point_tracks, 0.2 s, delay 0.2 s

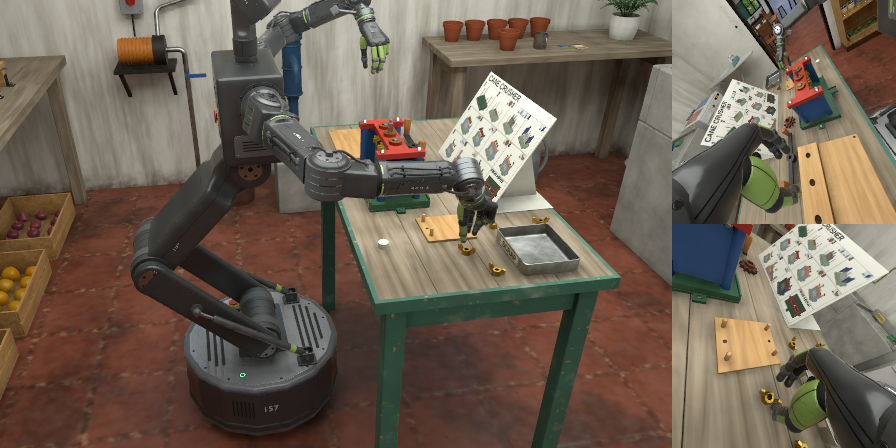R 316 22 1462, -1 87 50, 55 -41 73, 30, tips 15 24 124, 24 69 125, 6 69 125, -10 40 66, -21 39 59. L 111 -507 1967, 0 86 50, -49 -44 75, 45, tips 15 -17 124, 24 -77 125, 6 -77 125, -10 -40 66, -21 -39 59. Base. Camera 1615, 0 -86 -50
0: (473.1, 187.5, 1.402)
1: (462.6, 236.7, 1.444)
2: (470.8, 228.0, 1.480)
3: (0.015, 0.024, 0.124)
4: (0.024, 0.069, 0.125)
5: (0.006, 0.069, 0.125)
6: (-0.010, 0.040, 0.066)
7: (-0.021, 0.039, 0.059)
10: (370.8, 27.8, 1.907)
11: (364.2, 63.5, 1.992)
12: (374.9, 68.5, 1.943)
13: (0.015, -0.017, 0.124)
14: (0.024, -0.077, 0.125)
15: (0.006, -0.077, 0.125)
16: (-0.010, -0.040, 0.066)
17: (-0.021, -0.039, 0.059)
base: (0.000, 0.000, 0.000)

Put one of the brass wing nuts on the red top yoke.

0: (472.7, 199.1, 1.418)
1: (462.1, 247.4, 1.460)
2: (470.5, 238.5, 1.496)
10: (370.8, 27.8, 1.907)
11: (364.2, 63.5, 1.992)
12: (375.0, 68.5, 1.943)
13: (0.015, -0.016, 0.124)
17: (-0.021, -0.040, 0.059)
